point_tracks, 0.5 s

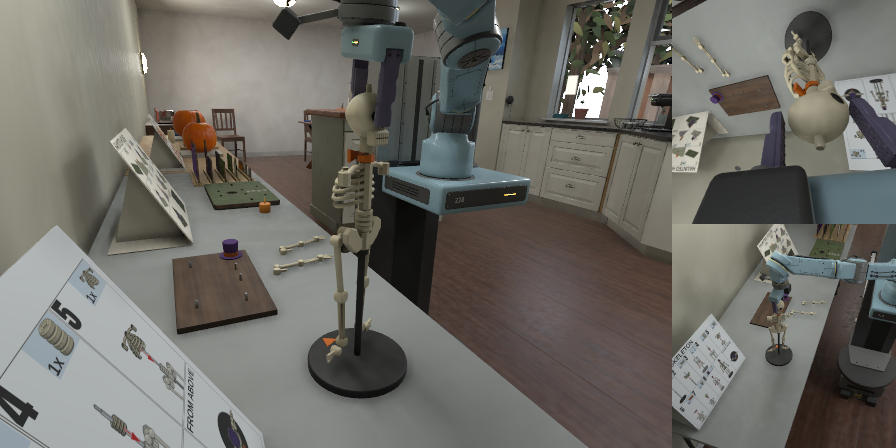R 29 -147 472, -7 90 42, 33 42 -85, 62. Camera 363, 2 -95 -31
0: (368.8, -7.6, 0.422)
1: (346.8, 99.7, 0.507)
2: (372.1, 110.0, 0.437)

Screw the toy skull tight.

0: (359.8, -9.9, 0.411)
1: (309.4, 99.4, 0.456)
2: (376.9, 110.4, 0.445)
